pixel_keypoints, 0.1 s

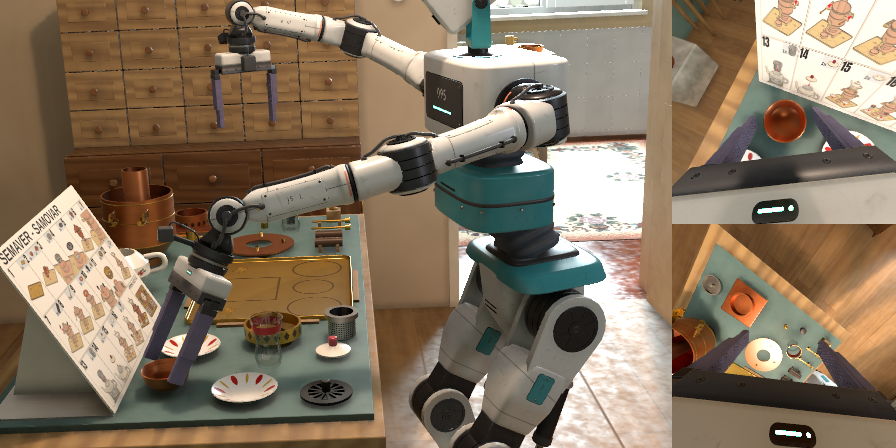R -220 -259 2317, 4 96 28, 88 -17 44, 128. L -274 223 1496, -40 92 1, -50 -22 84, 103. Base. Camera 675, -4 -96 -28

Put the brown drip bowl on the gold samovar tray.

R407270500 L359612502316694502343735502 B500500500
